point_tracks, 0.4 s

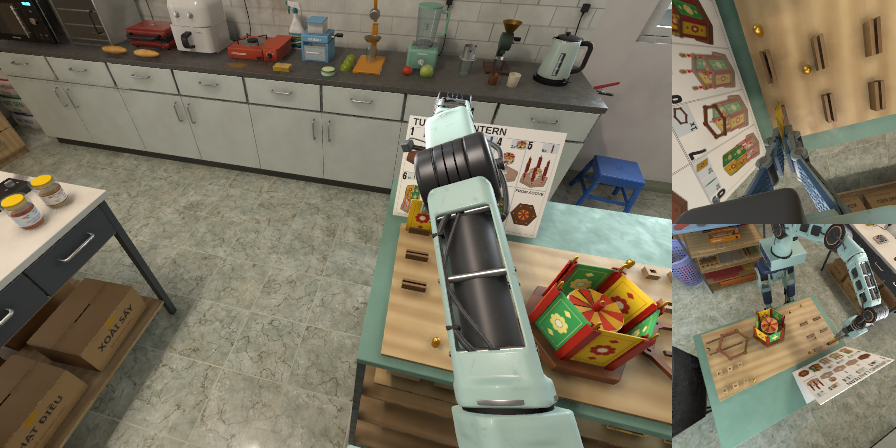R 248 -49 900, 1 70 71, -24 69 -68, 3. Base. Camera 720, 0 -71 -71
0: (434.8, 169.2, 0.814)
1: (425.8, 202.5, 0.907)
2: (425.4, 207.9, 0.892)
base: (0.000, 0.000, 0.000)

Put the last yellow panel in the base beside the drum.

0: (437.5, 159.8, 0.794)
1: (428.0, 195.2, 0.886)
2: (427.7, 199.9, 0.872)
